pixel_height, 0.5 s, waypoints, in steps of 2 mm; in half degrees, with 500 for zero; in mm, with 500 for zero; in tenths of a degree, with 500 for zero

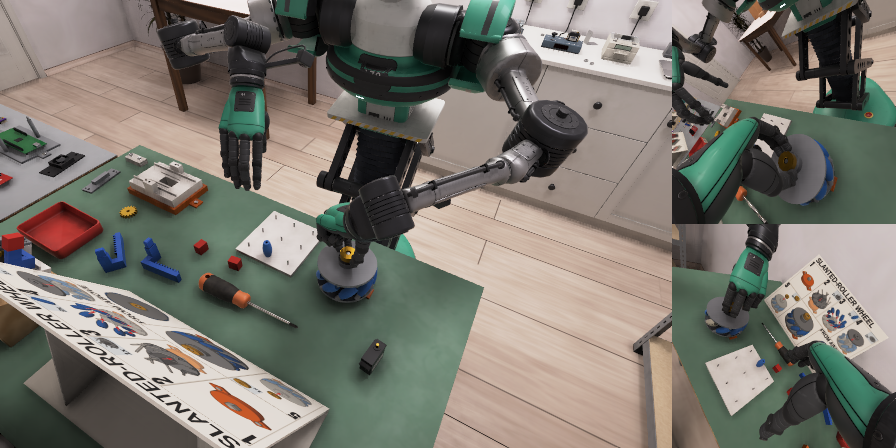R -130 421 591, 0 100 0, 0 0 -100, 96, tips 15 -12 123, 21 106 124, 4 106 125, -13 107 122, -28 104 102. L 45 498 444, -1 100 -1, 41 0 -91, 27, tips 15 -26 124, 24 -68 125, 6 -67 126, -10 -40 66, -22 -39 60. Base. Camera 1408, 3 69 72, 100 -4 0

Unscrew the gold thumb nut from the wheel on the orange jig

R257163493500501500500 L348251455500527499482t502483495i499508498m500508497r500500497l501500497 B500500500
